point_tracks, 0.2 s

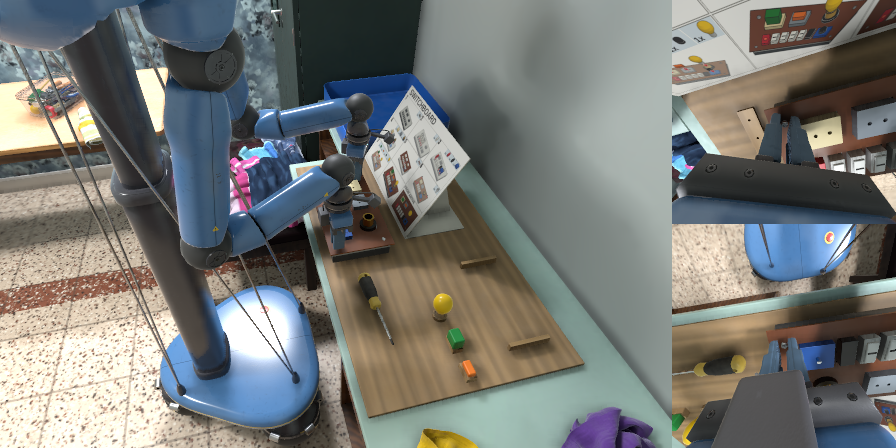R 4 44 1115, 0 72 69, -26 -67 69, 13. L 63 -150 1327, 0 72 69, -23 67 -70, 12. Base. Camera 1681, 0 -72 -69
0: (336.9, 205.2, 1.032)
1: (338.3, 244.9, 1.104)
2: (335.0, 236.0, 1.127)
10: (357.1, 139.7, 1.244)
11: (354.6, 176.6, 1.316)
12: (356.7, 170.3, 1.339)
base: (0.000, 0.000, 0.000)

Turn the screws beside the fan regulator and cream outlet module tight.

0: (336.7, 207.5, 1.037)
1: (338.5, 246.8, 1.109)
2: (334.4, 238.1, 1.131)
10: (357.1, 139.8, 1.245)
11: (354.6, 176.8, 1.316)
12: (356.8, 170.4, 1.339)
